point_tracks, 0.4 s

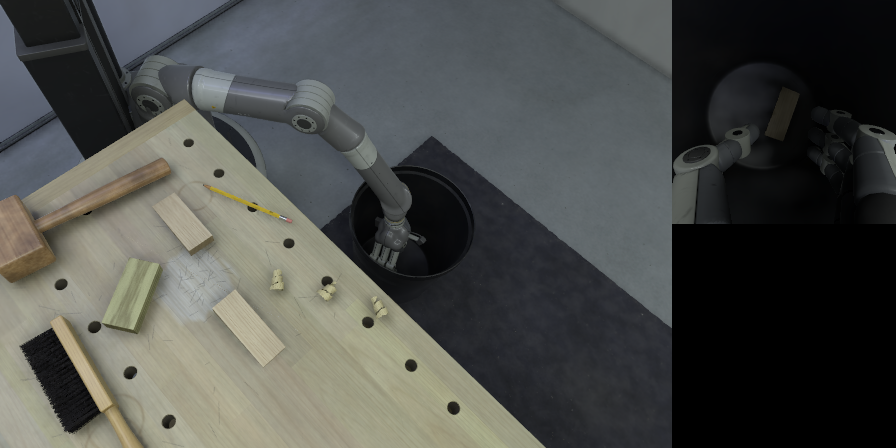R 185 106 1670, 6 65 76, -57 64 -51, 66, tips 0 -46 176, 30 44 178, 0 44 178, -30 46 178. Camera 1664, 7 -46 -89
0: (393.1, 232.1, 1.579)
1: (399.0, 246.8, 1.692)
2: (385.3, 264.8, 1.648)
3: (0.000, -0.046, 0.176)
4: (0.030, 0.044, 0.178)
5: (0.000, 0.044, 0.178)
6: (-0.030, 0.046, 0.178)

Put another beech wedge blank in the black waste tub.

0: (399.9, 214.1, 1.473)
1: (406.1, 230.3, 1.587)
2: (390.4, 250.7, 1.540)
3: (0.000, -0.050, 0.175)
4: (0.030, 0.047, 0.178)
5: (0.000, 0.047, 0.178)
6: (-0.030, 0.048, 0.178)
